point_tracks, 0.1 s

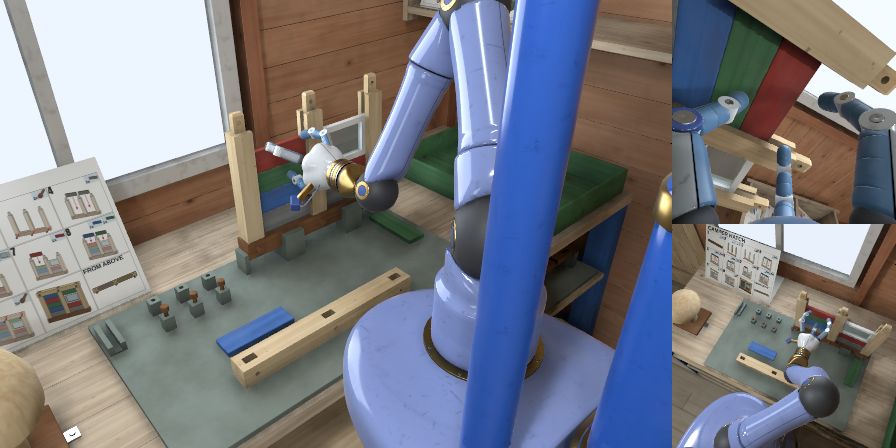R -92 -143 1130, -64 -34 69, -6 -87 -49, 79, tips 0 -49 146, 41 24 147, -41 24 146. Base. Camera 1519, -3 -85 -53
0: (327.0, 168.3, 1.048)
1: (291.5, 174.3, 1.154)
2: (286.7, 128.1, 1.106)
3: (0.000, -0.049, 0.146)
4: (0.041, 0.024, 0.147)
5: (-0.041, 0.024, 0.146)
base: (0.000, 0.000, 0.000)

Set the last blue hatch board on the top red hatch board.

0: (328.3, 171.2, 1.045)
1: (294.2, 186.3, 1.152)
2: (285.5, 139.3, 1.114)
3: (0.000, -0.048, 0.146)
4: (0.041, 0.024, 0.146)
